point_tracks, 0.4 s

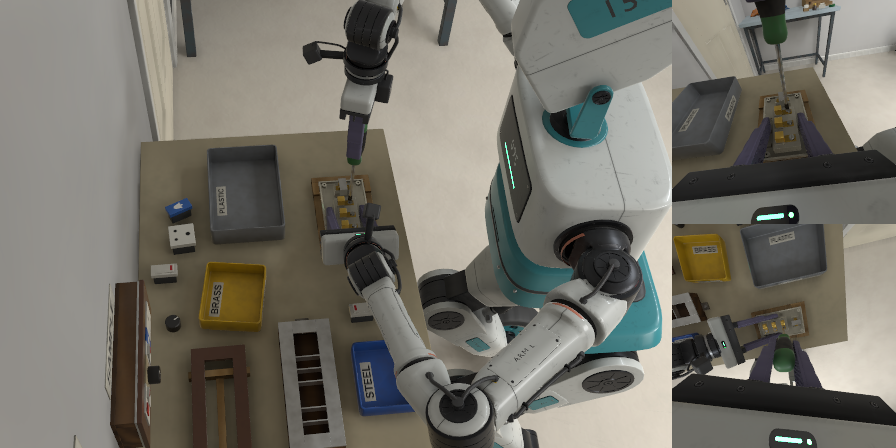R 35 -138 1411, -6 60 80, 22 -77 59, 29. L 20 -18 1527, -14 -38 91, 99 -7 12, 50. Base. Camera 1243, 5 -59 -80
0: (361.1, 92.1, 1.315)
1: (352.4, 152.9, 1.397)
2: (358.4, 132.5, 1.425)
10: (356.2, 239.1, 1.417)
11: (364.3, 211.9, 1.531)
12: (326.9, 214.4, 1.523)
base: (0.000, 0.000, 0.000)

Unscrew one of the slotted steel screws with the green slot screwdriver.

0: (360.7, 94.8, 1.319)
1: (355.1, 149.3, 1.410)
2: (355.0, 140.5, 1.422)
10: (355.9, 241.7, 1.423)
11: (364.4, 215.9, 1.537)
12: (327.2, 218.4, 1.529)
